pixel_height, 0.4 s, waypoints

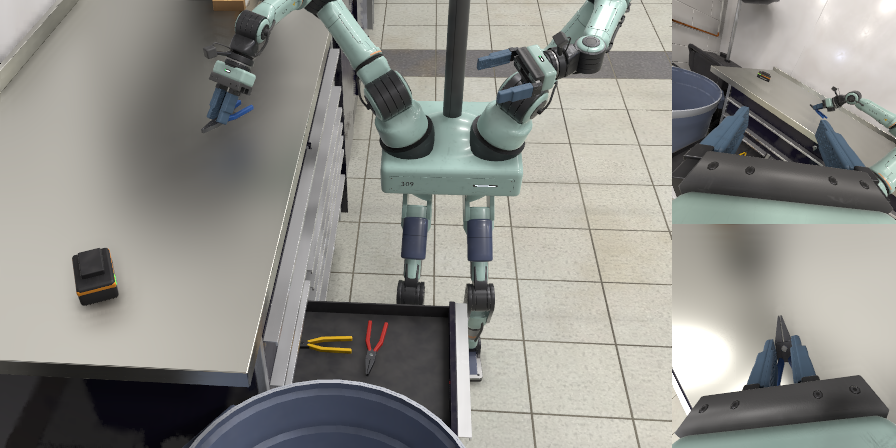R -322 972 1607, -41 77 -50, -78 -1 62, 23. L 296 836 1490, -96 7 -28, -29 -26 92, 94. Camera 1489, -3 63 77, 100 4 0

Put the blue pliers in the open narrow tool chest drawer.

R273126534501499500478 L492078653
